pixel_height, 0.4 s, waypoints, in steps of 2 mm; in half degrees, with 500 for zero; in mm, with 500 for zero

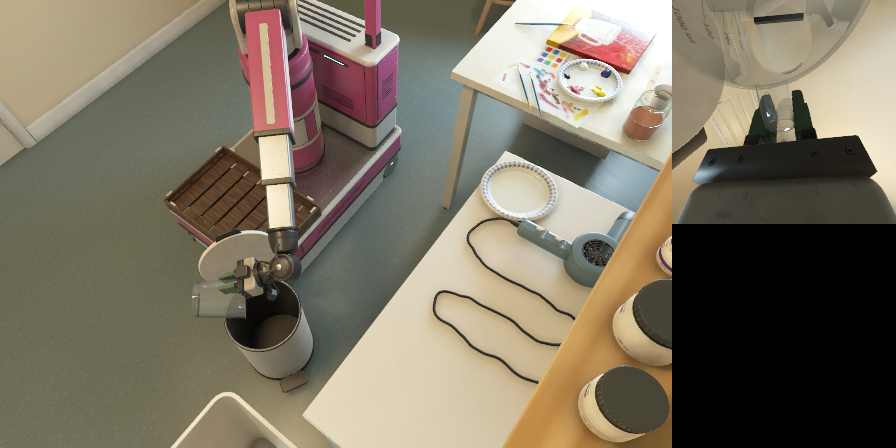R -406 1218 575, -96 27 -11, 11 1 -99, 22. Camera 1792, -7 85 53, 100 8 0

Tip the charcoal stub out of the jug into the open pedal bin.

R244281286497504538478
